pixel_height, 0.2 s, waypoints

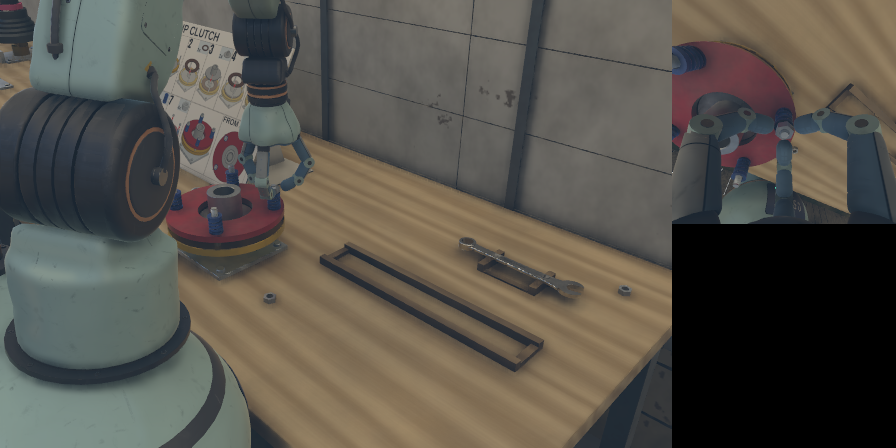R -102 437 907, 0 100 -1, 77 -1 -63, 24, tips 0 -20 132, 17 10 132, -17 10 132. Base. Camera 544, 0 48 88, 100 0 0

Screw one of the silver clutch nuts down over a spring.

R273191106500442500501t500500500i499499500m500500500 B500500500
